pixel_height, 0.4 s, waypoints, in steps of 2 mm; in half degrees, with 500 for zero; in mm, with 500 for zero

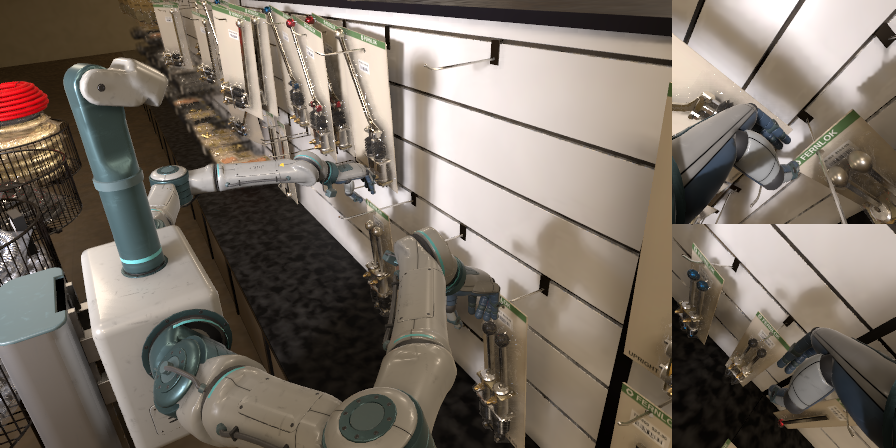R 187 574 719, 8 99 6, 79 -10 60, 27, tips 15 26 122, 21 69 123, 4 68 123, -12 69 119, -28 71 108. L 38 593 1319, 31 88 35, -82 44 -36, 28, tips 15 -26 122, 21 -68 123, 4 -69 123, -12 -69 120, -28 -72 108. Camera 1564, -4 46 89, 100 8 0

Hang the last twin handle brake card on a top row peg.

R465314495500500500499t500500500i500500499m500499500r500499500l500500499 L367193485500500500501t500501499i500500500m501500500r500500500l500500500
